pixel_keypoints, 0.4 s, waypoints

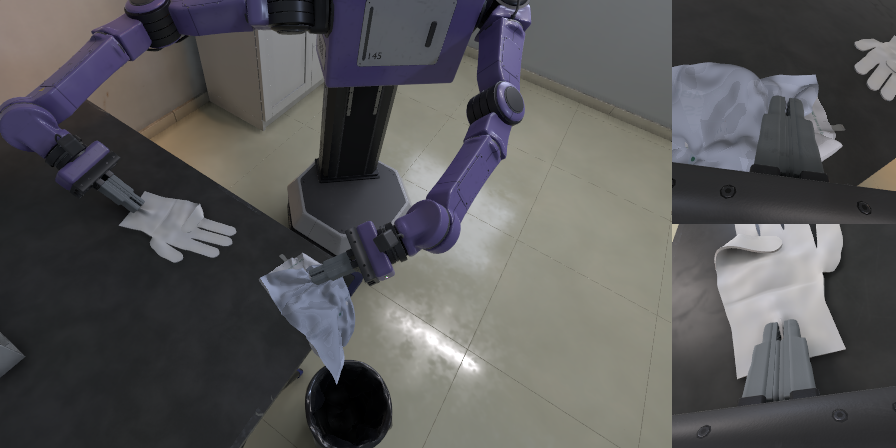R -396 -40 720, 65 64 41, -37 74 -56, 3. L -30 90 636, -91 41 11, -34 -86 37, 2. Camera 1342, 9 -57 -82

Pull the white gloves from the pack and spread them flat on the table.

R242404500310452515288486485 L545534500479565502484586498
